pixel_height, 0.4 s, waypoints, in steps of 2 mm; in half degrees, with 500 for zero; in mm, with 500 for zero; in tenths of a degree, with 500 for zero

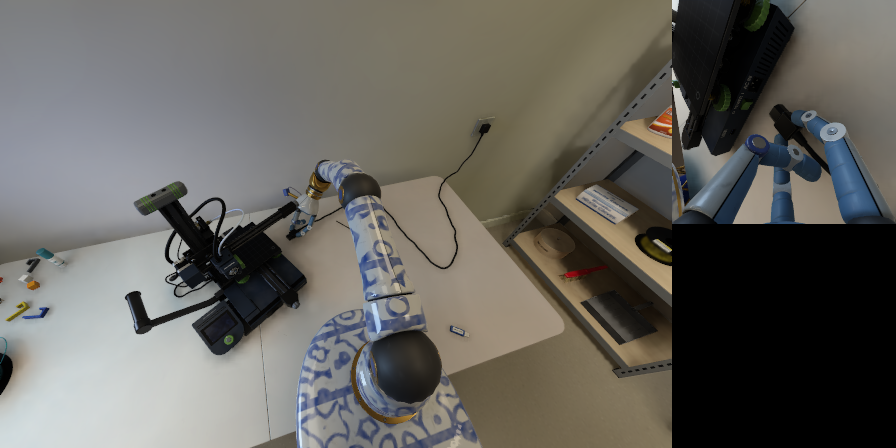R -155 738 569, -48 75 -45, 51 66 56, 30, tips 0 28 102, 18 8 151, -19 7 151. Base. Camera 1530, 0 78 63, 100 0 0

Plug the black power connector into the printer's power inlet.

R289233392495501500485t500500500i487498496m513499496
